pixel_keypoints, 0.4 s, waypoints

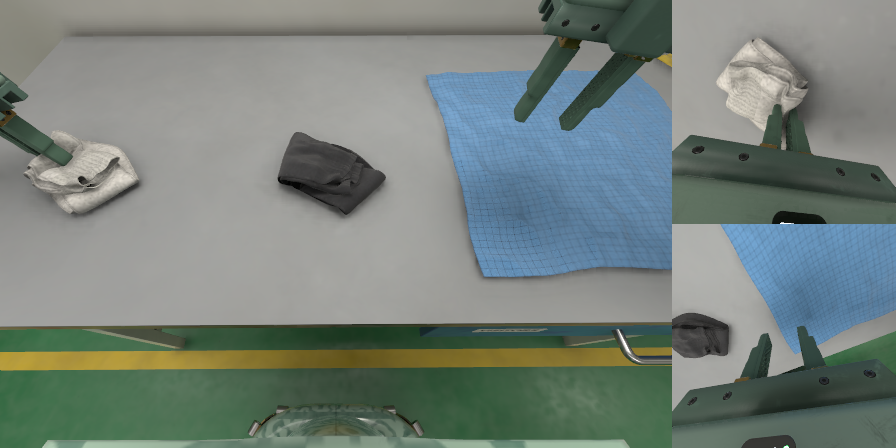R 218 -116 281, -2 50 86, 97 23 -11, 36. L -407 -98 398, 27 52 81, -95 -1 32, 7. Base. Head 0 60. Camera 473, 0 -50 -87

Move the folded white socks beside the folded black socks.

R839115501 L081106136177292239188287237 B500500500 E500499
